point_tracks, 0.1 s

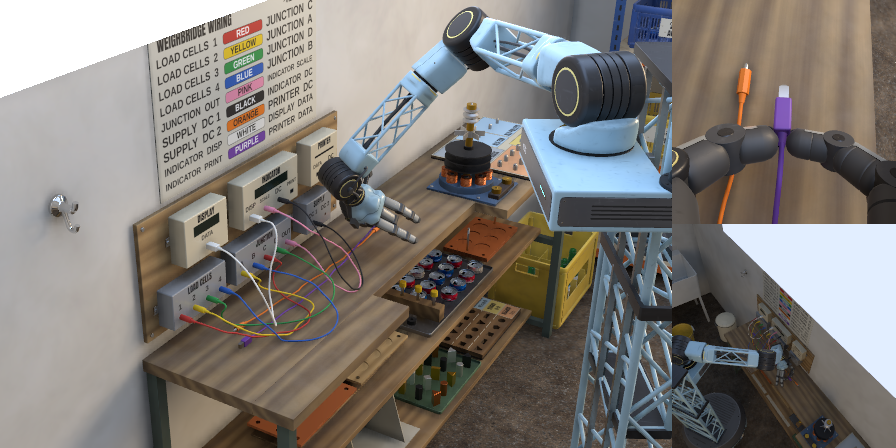R 115 3 2618, 39 41 83, 88 10 -46, 5, tips 0 -16 159, 30 96 176, 0 12 161, -30 107 171. Base. Camera 2041, 1 -89 -45
0: (361.8, 205.1, 2.519)
1: (374.0, 223.6, 2.624)
2: (382.3, 224.5, 2.613)
3: (0.000, -0.016, 0.159)
4: (0.030, 0.096, 0.176)
5: (0.000, 0.012, 0.161)
6: (-0.030, 0.107, 0.171)
base: (0.000, 0.000, 0.000)

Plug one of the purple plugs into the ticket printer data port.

0: (371.3, 187.4, 2.518)
1: (381.3, 205.5, 2.626)
2: (388.4, 206.0, 2.618)
3: (0.000, -0.005, 0.152)
4: (0.030, 0.092, 0.178)
5: (0.000, -0.005, 0.151)
6: (-0.030, 0.106, 0.172)
